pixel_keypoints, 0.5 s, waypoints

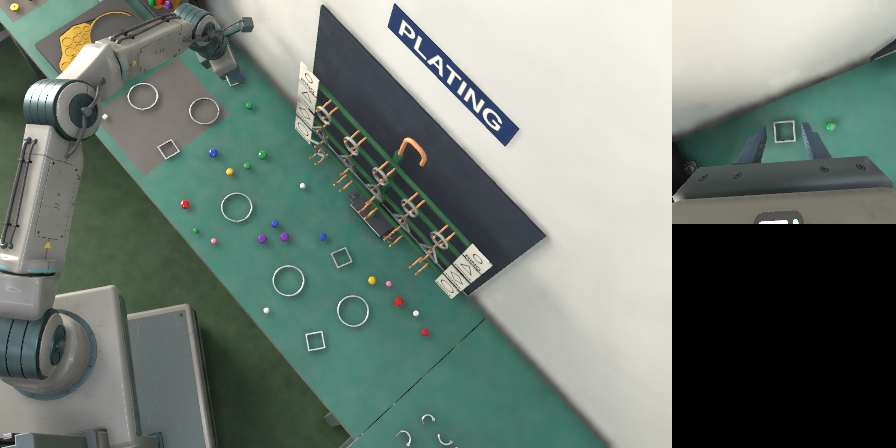R -229 -356 1603, 23 16 96, 41 88 -24, 50. Base. Camera 1485, 9 -30 -95

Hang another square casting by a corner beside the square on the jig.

R379246521 B500500500
